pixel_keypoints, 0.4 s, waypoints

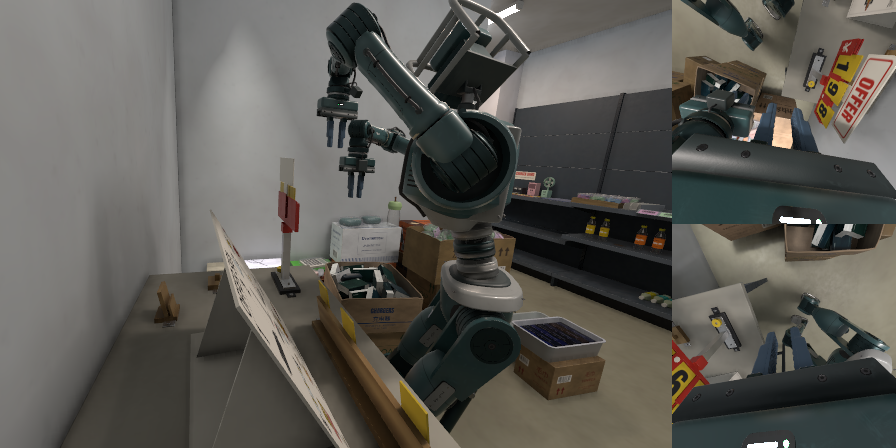R 63 -100 1034, -6 98 19, 93 -1 37, 20. L -2 -238 910, -7 98 20, -93 1 -36, 22. Base. Camera 377, 7 -98 -20

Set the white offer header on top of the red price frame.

R520400500512454500523454500 L502316502493379502506381502 B500500500
